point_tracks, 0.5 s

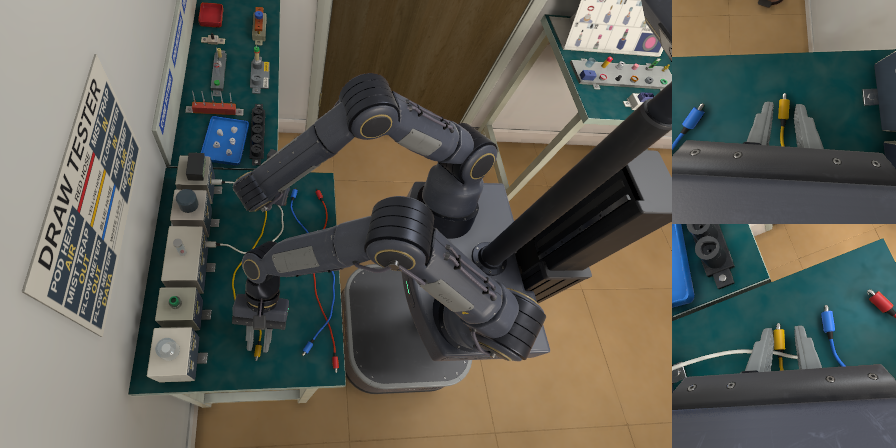R -172 -91 1111, 3 -9 100, 96 27 0, 25. L -173 269 918, -15 87 47, -99 -13 -7, 25. Base. Camera 986, 13 -46 -88
0: (262.3, 190.0, 0.992)
1: (263.4, 187.2, 1.111)
2: (279.5, 191.7, 1.111)
10: (260.8, 301.7, 0.861)
11: (247.2, 342.4, 0.916)
12: (267.4, 344.6, 0.920)
base: (0.000, 0.000, 0.000)

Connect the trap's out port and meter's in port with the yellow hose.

0: (258.4, 193.8, 0.991)
1: (260.0, 190.6, 1.111)
2: (276.0, 195.1, 1.111)
10: (261.0, 303.9, 0.874)
11: (247.6, 343.9, 0.929)
12: (267.5, 346.1, 0.932)
